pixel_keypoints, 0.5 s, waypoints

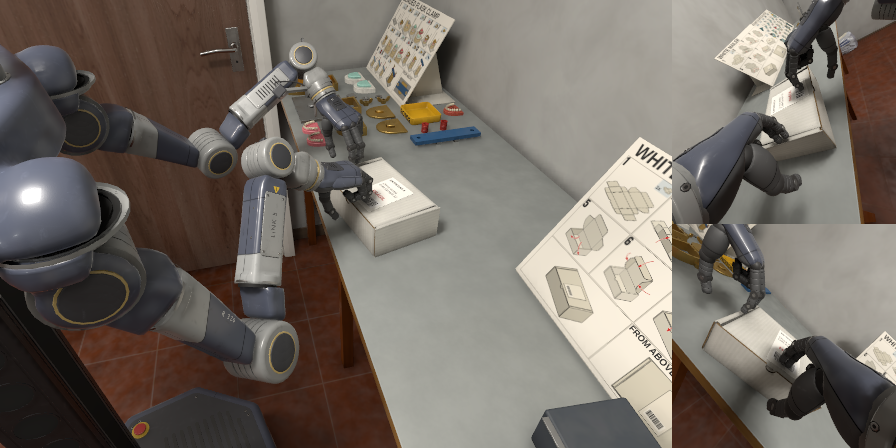R 26 -42 885, 27 65 71, 79 -57 22, 58, tips 15 10 124, 24 83 125, 8 82 127, -10 40 66, -22 39 59. L 17 -163 1024, 14 84 53, -68 -31 67, 58, tips 15 -10 124, 24 -83 125, 6 -83 127, -10 -41 66, -22 -39 59. Base. Camera 598, -3 -78 -62

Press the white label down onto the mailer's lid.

R498391402501480413534442412t500500500i500500500m499501498r500500499l500500500 L472296453471373455503371462t500500500i500500500m500500499r500500500l501500500 B500500500
